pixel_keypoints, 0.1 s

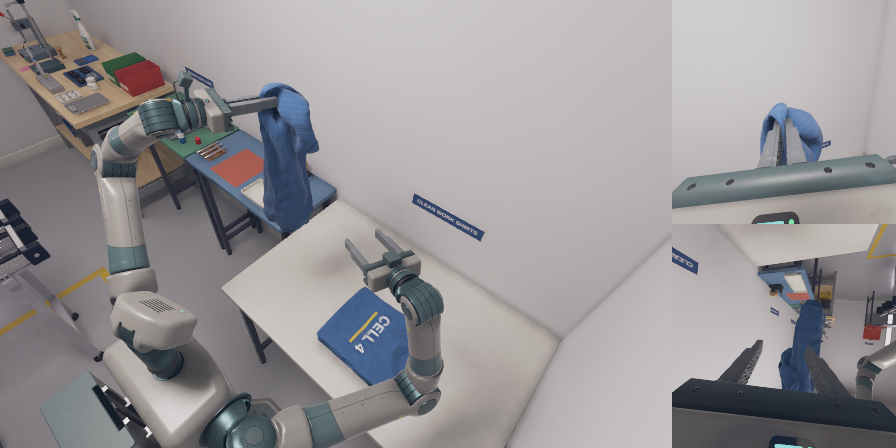R 73 41 953, -40 -48 78, -91 28 -30, 78. L -161 -303 894, 85 -30 44, 52 63 -57, 8. Base. Camera 1276, 0 -67 -74

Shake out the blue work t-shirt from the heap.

R550561500 L387327500435318502433313497 B500500500
